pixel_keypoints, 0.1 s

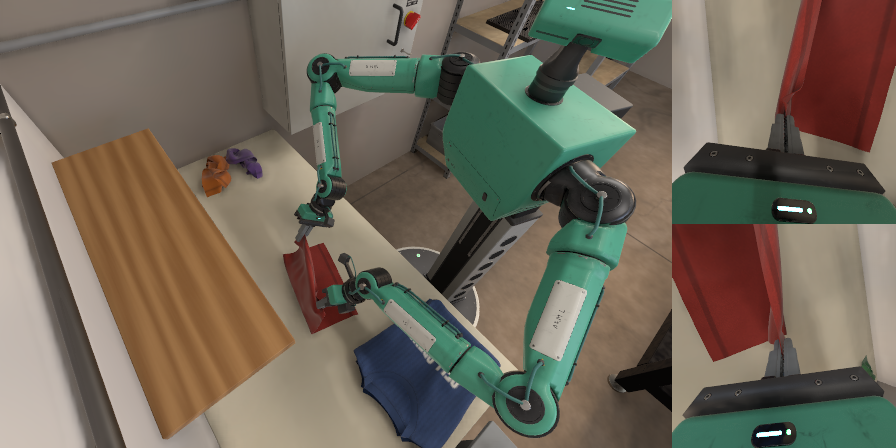R -118 45 1051, -50 74 44, -74 -11 -66, 2. L -41 234 920, -65 42 63, 73 12 67, 3. Base. Camera 1776, 5 -58 -81

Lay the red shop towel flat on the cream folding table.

R487480516469520509467519515 L518600521491618511488618517 B500500500
